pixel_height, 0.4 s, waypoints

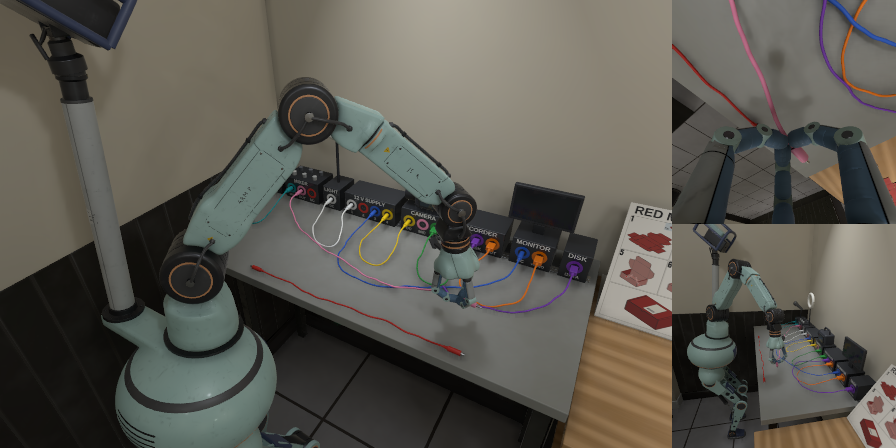R 250 696 730, 13 99 -8, 98 -14 -16, 0, tips 0 -4 131, 9 8 132, -7 3 130. Base. Camera 786, -2 54 84, 100 4 0

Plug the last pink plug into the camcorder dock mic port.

R448288090502470502512t500516487i480485479m521489480 B500500500
